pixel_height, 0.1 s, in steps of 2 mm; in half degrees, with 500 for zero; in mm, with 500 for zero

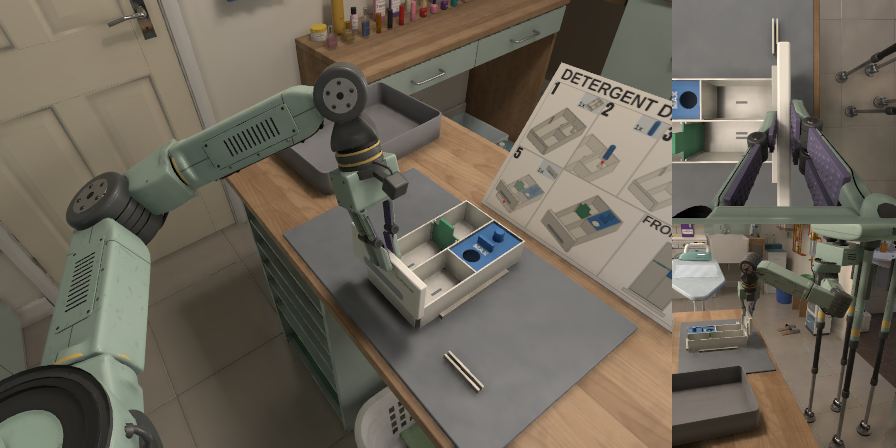R 36 483 422, 21 92 -33, -84 -1 -54, 13. Camera 1429, -6 70 71, 100 8 0

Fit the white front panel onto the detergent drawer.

R385260463500500500487
